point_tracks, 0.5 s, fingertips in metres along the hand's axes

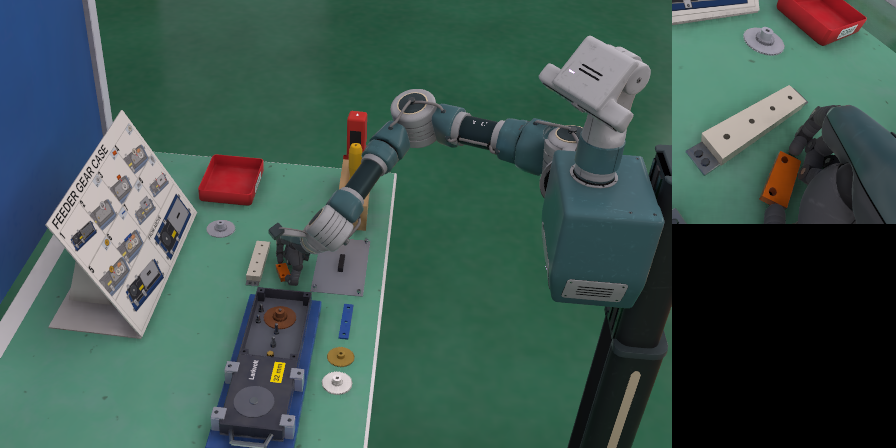R -113 106 1892, -28 81 51, -32 -58 75, 31, tips 16 15 107, 16 79 108, 6 44 73, -10 41 64, -22 40 58. Base. Camera 1236, 3 -80 -60
0: (296.9, 227.0, 1.831)
1: (285.9, 279.4, 1.873)
2: (279.5, 264.7, 1.911)
3 thumb: (0.016, 0.015, 0.107)
4 index: (0.016, 0.079, 0.108)
5 middle: (0.006, 0.044, 0.073)
6 ring: (-0.010, 0.041, 0.064)
7 little: (-0.022, 0.040, 0.058)
base: (0.000, 0.000, 0.000)

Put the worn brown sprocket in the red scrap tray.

0: (297.3, 211.7, 1.806)
1: (286.2, 265.3, 1.848)
2: (279.6, 250.7, 1.886)
4 index: (0.016, 0.079, 0.109)
5 middle: (0.006, 0.044, 0.074)
6 ring: (-0.010, 0.041, 0.066)
7 little: (-0.021, 0.039, 0.060)
